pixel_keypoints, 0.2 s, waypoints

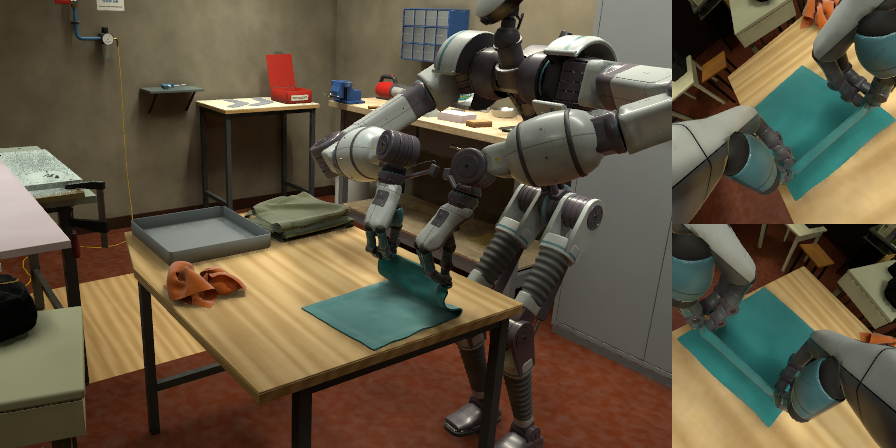R 132 67 1583, 18 83 53, -63 51 -58, 0, tips 23 51 152, 30 70 154, 6 66 153. L 241 114 1453, 24 86 45, 84 -41 34, 0, tips 22 -54 152, 34 -68 156, 6 -59 152. Base. Camera 1372, 3 -95 -31

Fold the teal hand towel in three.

R539492494551547497546555497t502526488i499482492m501493496 L589521495605583497598590498t503473487i495524489m500504498 B500500500
